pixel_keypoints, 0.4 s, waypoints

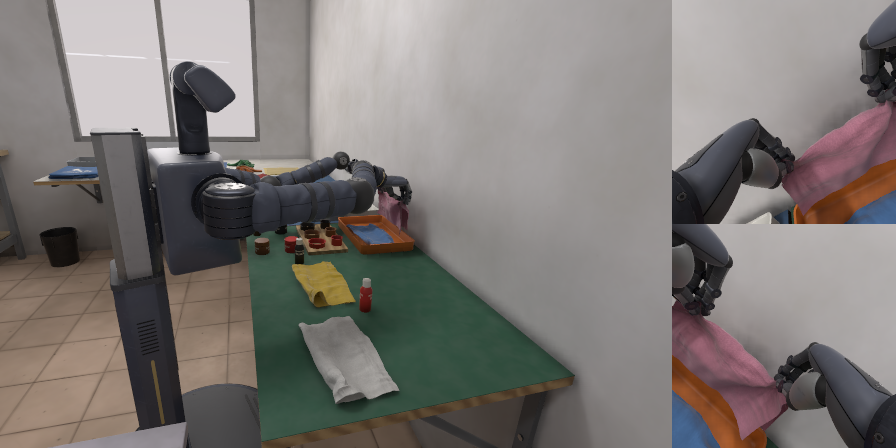R 247 -86 1331, 41 80 45, 79 -55 26, 0, tips 18 50 120, 23 59 126, 5 51 124, -13 49 122, -28 51 109. L 200 -145 1494, 44 82 36, -86 50 -7, 0, tips 16 -41 123, 23 -52 126, 3 -49 125, -12 -47 122, -28 -49 109. Base. Camera 522, 3 -95 -33

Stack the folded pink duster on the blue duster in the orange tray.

R553427505563469505567464505t503529480i495473487m500491495r500500500l500500500 L535413504545451505549448505t506459474i494528485m502511494l500500500 B500500500
